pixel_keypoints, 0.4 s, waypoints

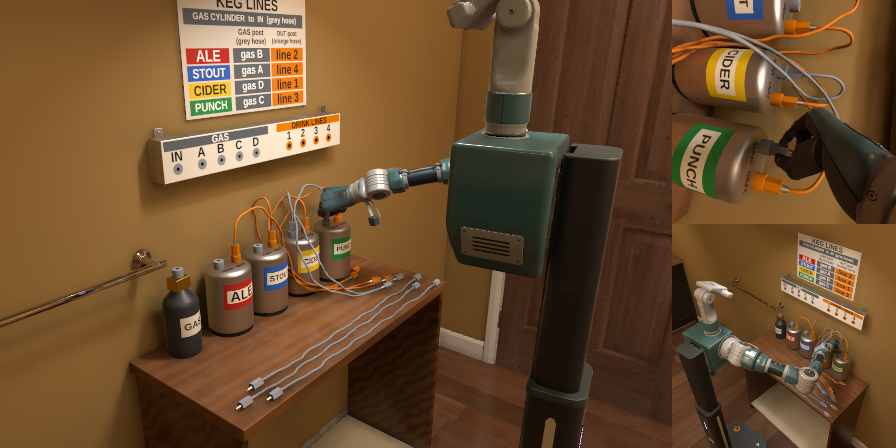R -27 -30 1677, -25 34 91, -96 3 -28, 4, tips 13 35 123, 15 61 125, 7 45 63, -10 43 56, -22 42 51. Base. Camera 727, 1 -95 -32

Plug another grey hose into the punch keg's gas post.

R500465502496486502486486501t500499500i500501500m500500500r500500500l500500500 B500500500
